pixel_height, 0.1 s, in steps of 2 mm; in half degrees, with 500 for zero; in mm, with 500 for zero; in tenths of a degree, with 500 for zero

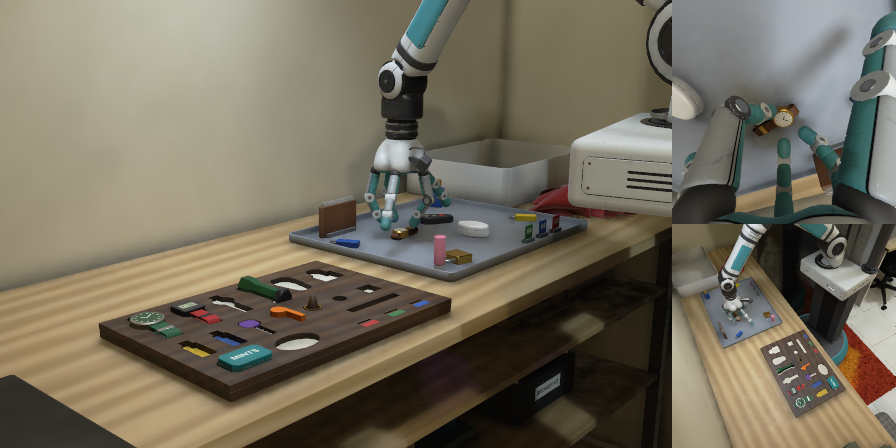R 117 357 1482, 0 100 0, -82 0 57, 39, tips 0 -27 146, 113 -37 129, 16 22 147, -16 23 146, -112 -37 129. Base. Camera 1179, 0 24 97, 100 1 0

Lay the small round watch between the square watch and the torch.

R399220408t500500500i500500500m500500500r501500500l499500500
